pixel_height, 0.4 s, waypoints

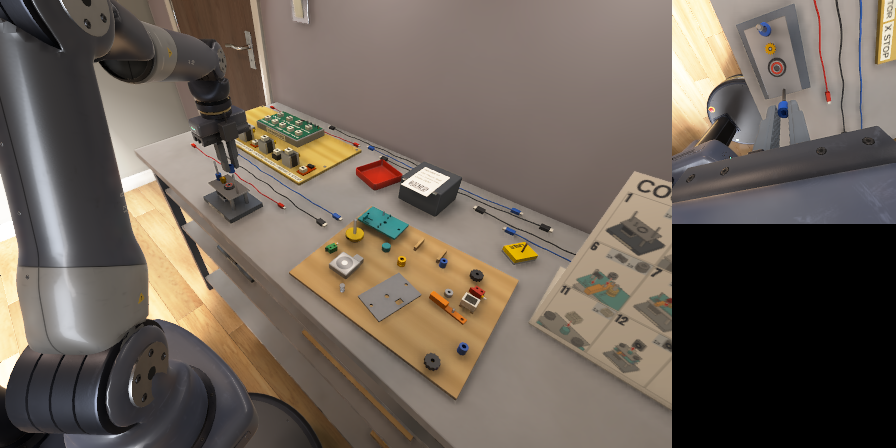R -252 378 633, 0 100 0, 69 0 72, 13. Base. Camera 522, 0 67 74, 100 0 0

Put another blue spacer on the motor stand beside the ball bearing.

R230168132500500500496 B500500500
